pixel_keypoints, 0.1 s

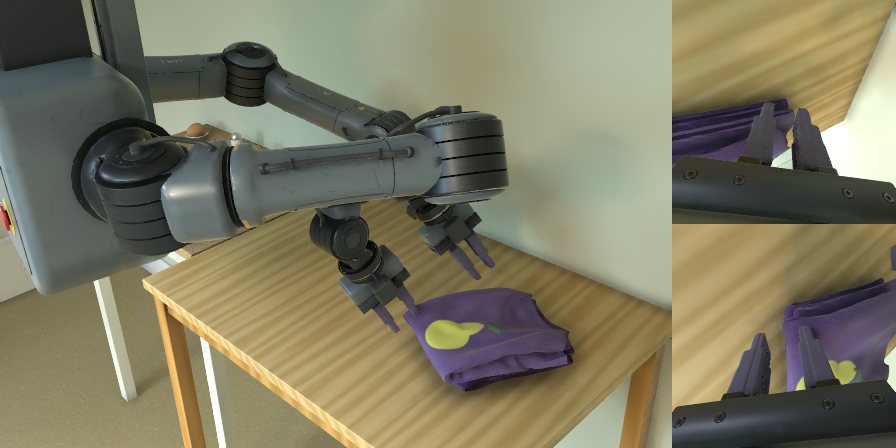R 106 149 1213, 49 65 58, 77 -63 6, 32. L 255 75 1312, 61 75 26, 76 -65 6, 22. Base. Camera 777, -5 -88 -47

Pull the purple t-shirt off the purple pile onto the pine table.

R523568495545651495570621495 B500500500
